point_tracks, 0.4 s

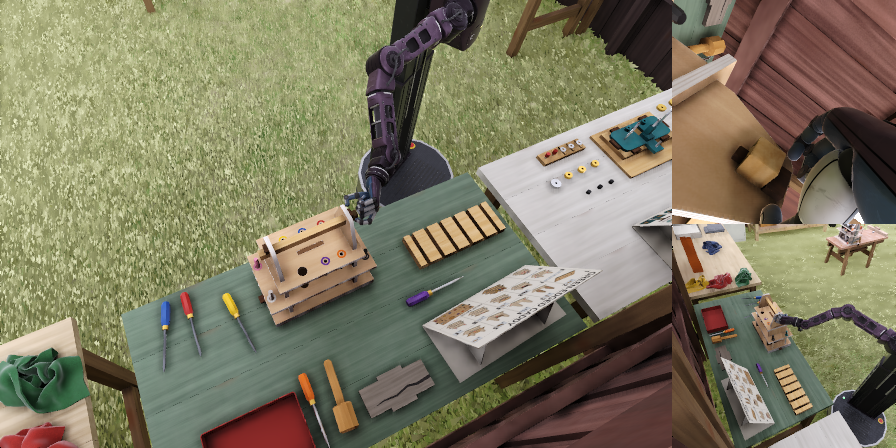R 37 -27 1139, -87 47 -15, 48 76 -43, 28, tips 13 11 91, 13 65 92, 5 37 61, -8 34 54, -18 33 48. Base. Camera 1300, 1 -50 -87
0: (386.9, 192.4, 1.157)
1: (344.4, 206.4, 1.150)
2: (353.2, 219.7, 1.129)
3: (0.013, 0.011, 0.091)
4: (0.013, 0.065, 0.092)
5: (0.005, 0.037, 0.061)
6: (-0.008, 0.034, 0.054)
7: (-0.018, 0.033, 0.048)
base: (0.000, 0.000, 0.000)

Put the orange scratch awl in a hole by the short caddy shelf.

0: (399.9, 180.8, 1.140)
1: (357.2, 195.4, 1.132)
2: (365.8, 207.8, 1.112)
3: (0.014, 0.014, 0.091)
5: (0.005, 0.037, 0.062)
6: (-0.008, 0.034, 0.055)
7: (-0.018, 0.033, 0.049)
